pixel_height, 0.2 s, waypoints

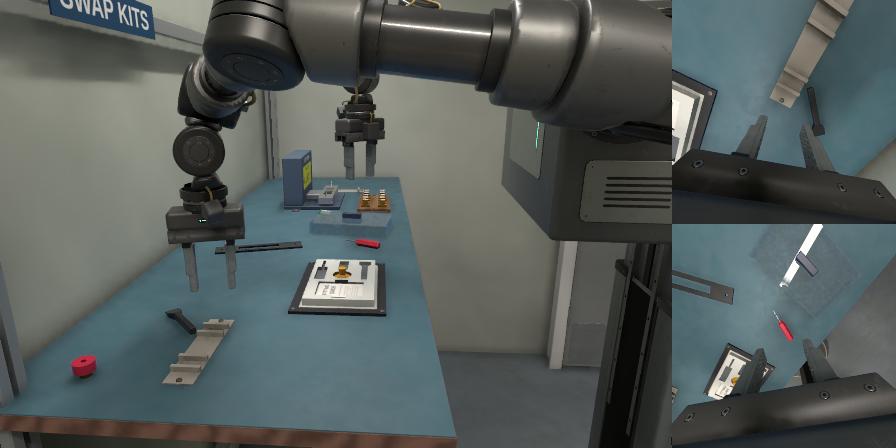R 53 172 1048, 0 100 0, 76 0 64, 51. L -200 281 680, 1 100 0, -99 1 -17, 46. Base. Camera 344, 0 27 96, 100 2 0

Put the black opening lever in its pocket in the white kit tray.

R359172172500500500500 L188287057500462501500
